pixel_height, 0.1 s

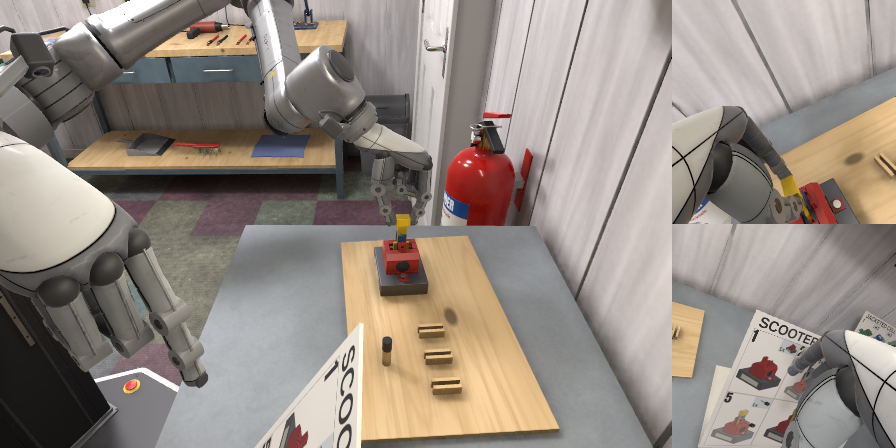R -155 228 199, 0 100 0, 88 0 -48, 74, tips 9 -10 133, 17 112 134, 7 47 80, -11 44 71. L 89 378 552, 3 98 -18, -100 2 -5, 8, tips 16 -32 134, 17 -65 136, 7 -49 67, -11 -46 60. Camera 507, -2 58 82, 100 4 0

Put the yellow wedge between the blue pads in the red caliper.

R125334279500500500499t500500500i500500500m500500500r501499500 L402218123500500500492t504482494i503517494m500500500r500501501
